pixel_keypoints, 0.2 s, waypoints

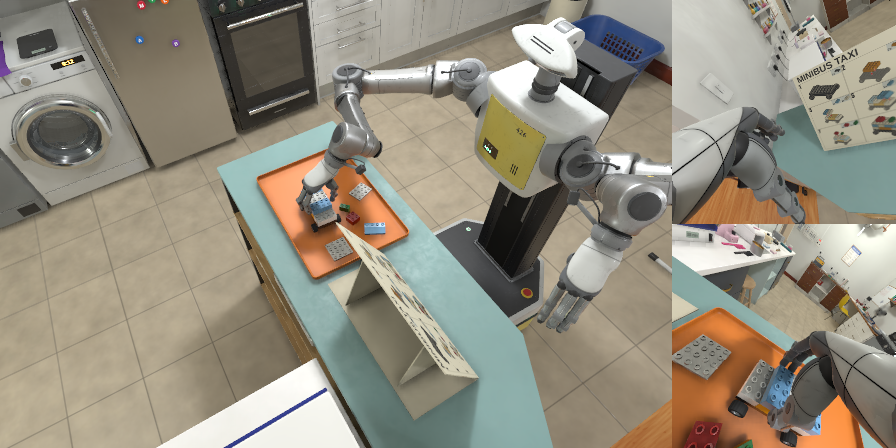R -46 -62 1325, 5 60 80, -90 37 -22, 66, tips 12 11 134, 26 93 135, 6 93 135, -11 47 61. L 446 146 868, 4 60 80, 60 -65 46, 104, tips 9 10 133, 25 -112 135, 6 -113 135, -11 -113 131. Base. Camera 1089, -5 -61 -79

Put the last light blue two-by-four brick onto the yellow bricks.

R481423490500455492468473489t498490499i500510500m500511500r500497507 L744560500 B500500500
